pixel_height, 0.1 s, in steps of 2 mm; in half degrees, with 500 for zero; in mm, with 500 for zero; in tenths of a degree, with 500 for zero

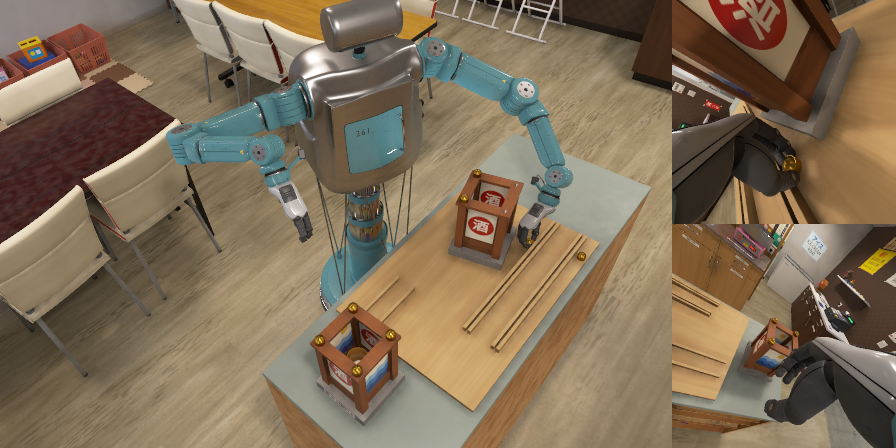R -181 946 883, 1 100 0, 42 0 -91, 35, tips 15 22 124, 24 72 125, 7 71 125. L 498 1271 1072, 10 98 -14, 80 0 60, 16, tips 14 -30 124, 25 -62 126, 6 -61 125. Base. Camera 2101, -7 73 68, 100 10 0

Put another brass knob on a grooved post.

R300228578500500500501t500500500i500500500m500500500 L530235424500500500485t503482494i497513496m500507497 B500500500
